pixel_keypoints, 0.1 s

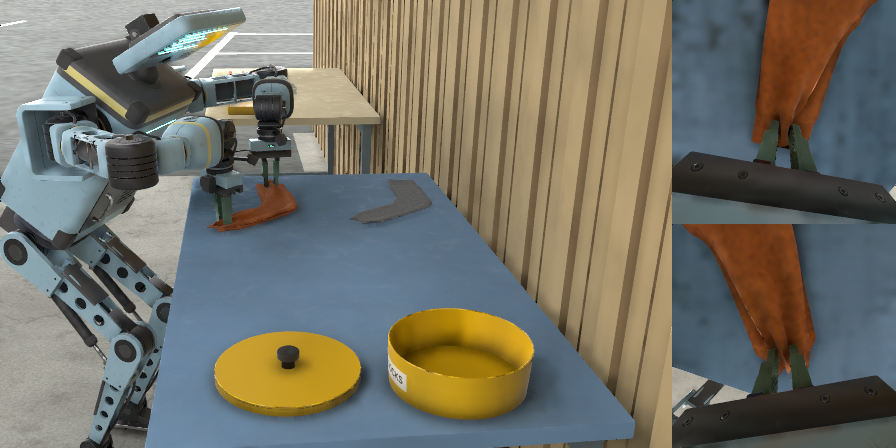R -270 -15 1840, 3 92 38, 68 26 -68, 16. L -181 -117 2126, 1 96 28, -97 7 -22, 16. Base. Camera 642, 1 -94 -34

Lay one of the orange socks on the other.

R381419497383484501393492498 L433371504426436500442435500 B500500500
